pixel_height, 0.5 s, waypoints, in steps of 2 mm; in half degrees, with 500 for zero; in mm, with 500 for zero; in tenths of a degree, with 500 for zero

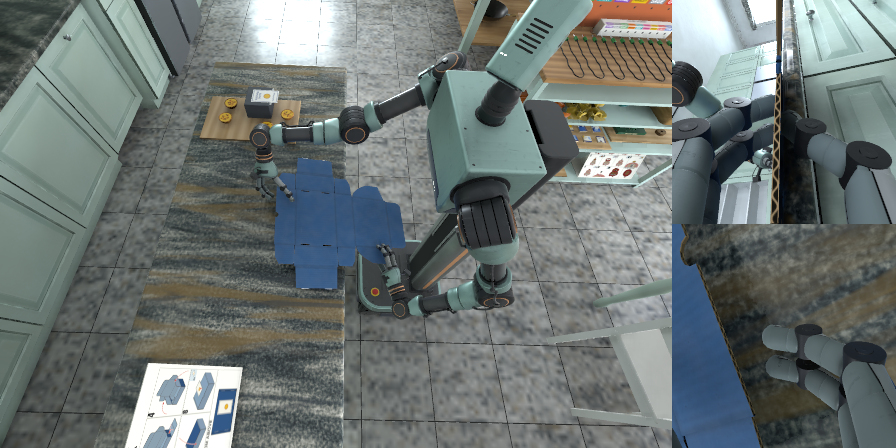R -221 987 609, 3 86 -50, -93 21 31, 73, tips 0 -96 132, 12 -6 136, -12 -5 136. L 205 1070 435, -32 -8 94, -29 96 -1, 0, tips 0 4 143, 12 -11 146, -12 -11 146. Base. Camera 1910, 3 89 45, 100 -3 0

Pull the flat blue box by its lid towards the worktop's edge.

R279198452500500500499t500500500i500501500m500500500 L379248420500500501500t500488493i500512495m500513495 B500500500
